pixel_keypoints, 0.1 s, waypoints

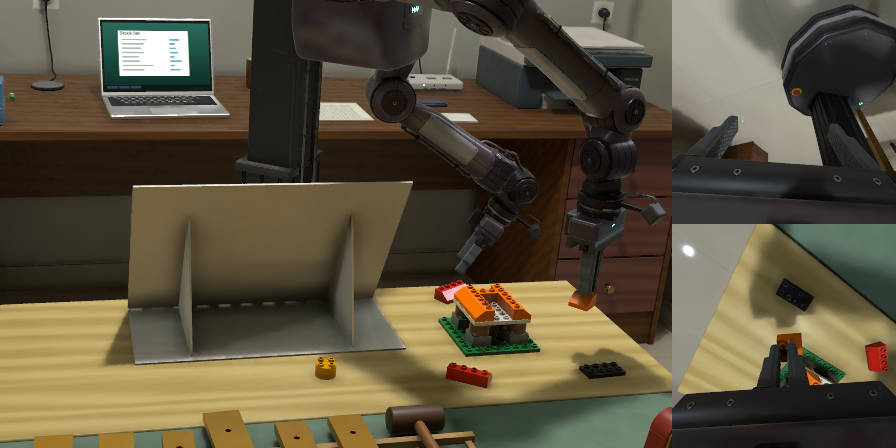R 391 96 1589, -6 94 34, -60 24 -76, 8. L 280 80 2249, -56 78 28, -16 23 -96, 110. Base. Camera 1472, 6 -94 -34

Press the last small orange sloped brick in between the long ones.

R722465503712570502712577504 L658489500624565500627542500 B500500500
